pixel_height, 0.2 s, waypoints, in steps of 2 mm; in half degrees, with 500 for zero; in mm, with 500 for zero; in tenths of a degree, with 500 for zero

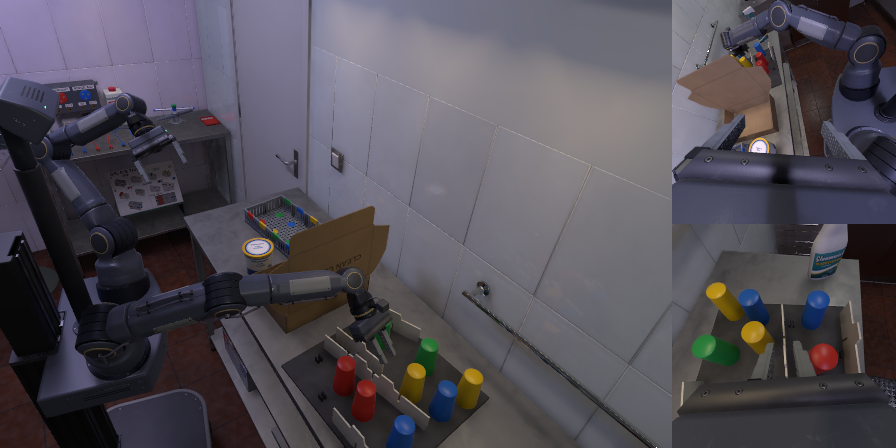R 184 904 716, 49 74 -46, -68 0 -73, 26. L -476 612 1133, 53 66 -53, -85 40 -36, 110. Base. Camera 1982, 3 57 82, 100 -6 0

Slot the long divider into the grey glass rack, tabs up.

R378372494508500508500 L165169685
